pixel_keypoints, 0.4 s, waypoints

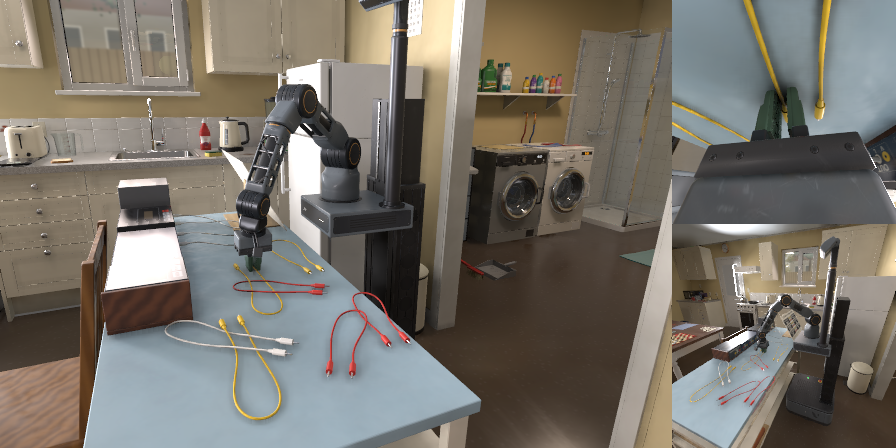R -239 117 1219, -9 91 42, -88 12 -45, 11. Base. Camera 472, 1 -96 -28

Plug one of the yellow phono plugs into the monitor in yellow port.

R416497497420553495412554500 B500500500
